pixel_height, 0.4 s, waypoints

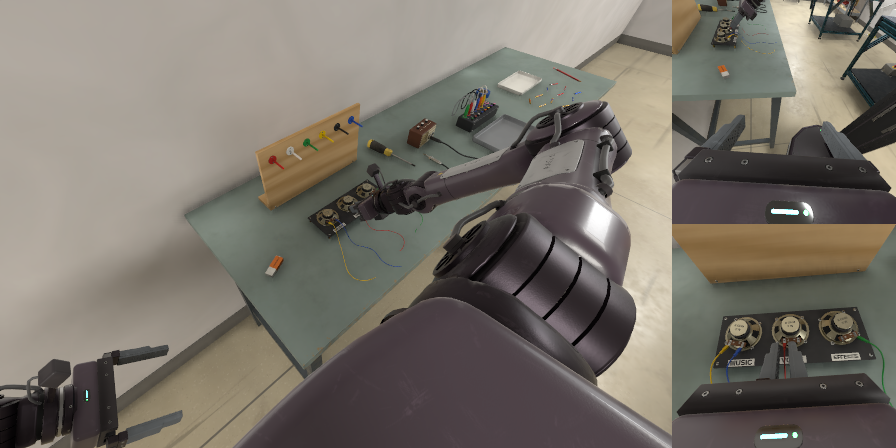R 62 663 627, -48 71 52, 73 -1 68, 12. L -285 569 130, 73 56 40, 51 -5 -86, 110. Camera 712, 0 76 65, 100 0 0

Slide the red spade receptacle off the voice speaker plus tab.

R353207039500501500500 L165382143500500500500
